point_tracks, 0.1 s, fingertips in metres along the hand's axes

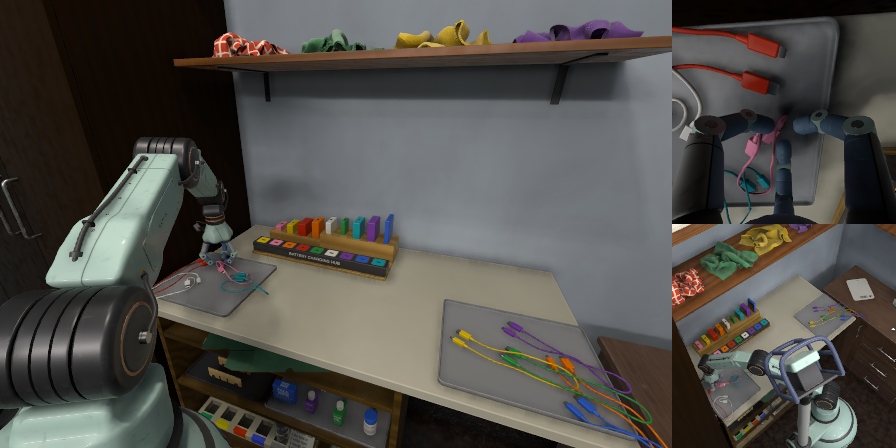R -393 131 1051, 0 92 39, 81 -23 54, 24, tips 0 -20 133, 17 10 133, -17 10 133. Base. Camera 551, 0 -92 -40
0: (216.2, 229.2, 1.004)
1: (215.2, 262.7, 1.039)
2: (228.0, 258.9, 1.063)
3 thumb: (0.000, -0.020, 0.133)
4 index: (0.017, 0.010, 0.133)
5 middle: (-0.017, 0.010, 0.133)
base: (0.000, 0.000, 0.000)

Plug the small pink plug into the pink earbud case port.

0: (216.3, 230.0, 1.005)
1: (215.3, 263.4, 1.040)
2: (228.1, 259.6, 1.064)
3 thumb: (0.000, -0.019, 0.133)
4 index: (0.018, 0.011, 0.133)
5 middle: (-0.017, 0.010, 0.132)
